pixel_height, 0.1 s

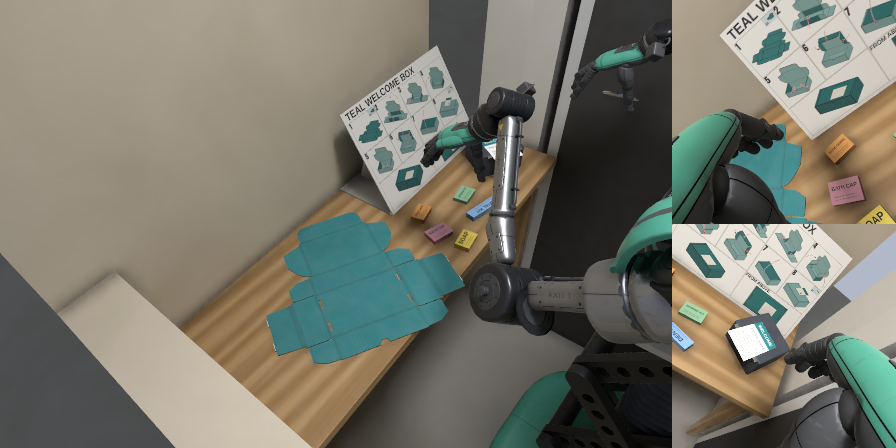R 516 632 952, -1 100 0, -73 -1 68, 96, tips 15 -12 123, 21 106 124, 4 106 125, -13 107 122, -28 104 102. L 178 676 823, -1 100 0, 73 1 -68, 96, tips 15 12 123, 21 -106 124, 4 -106 125, -13 -107 122, -28 -104 102. Base. Camera 910, -9 70 71, 99 13 0

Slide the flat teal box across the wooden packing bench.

R597100278500500499500 L453167231500500499500 B521530538
